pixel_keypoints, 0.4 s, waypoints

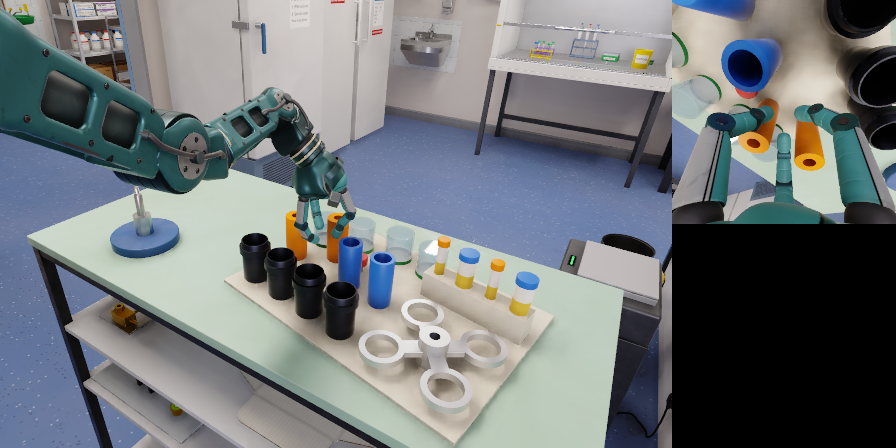R -24 12 867, 6 82 57, -98 -7 20, 32, tips 0 -23 153, 20 12 152, -23 13 152. Base. Camera 528, 3 -88 -48

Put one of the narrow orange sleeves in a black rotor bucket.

R482413493502498494472496494t500497500i503501500m500500500
